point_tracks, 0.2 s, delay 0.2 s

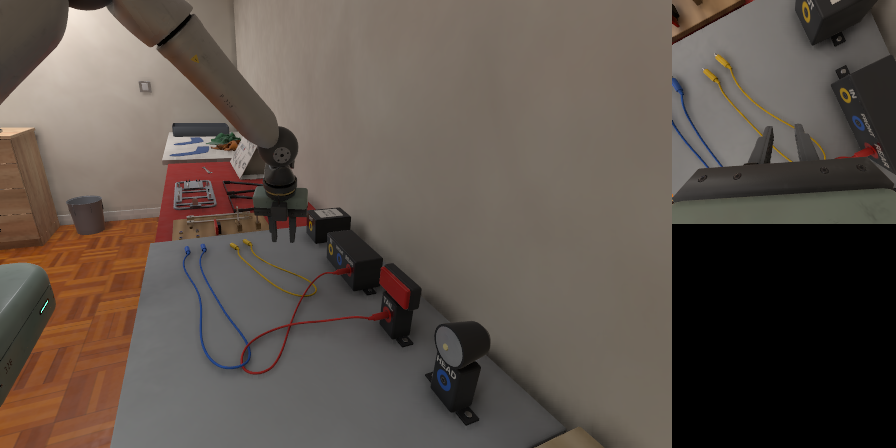R -122 28 797, -5 79 62, 100 3 3, 30. Base. Camera 424, 4 -93 -37
0: (279.9, 191.3, 0.723)
1: (271.6, 234.7, 0.796)
2: (293.2, 235.4, 0.798)
base: (0.000, 0.000, 0.000)

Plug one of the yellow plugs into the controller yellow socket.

0: (263.8, 183.3, 0.798)
1: (252.2, 225.4, 0.859)
2: (271.8, 223.0, 0.879)
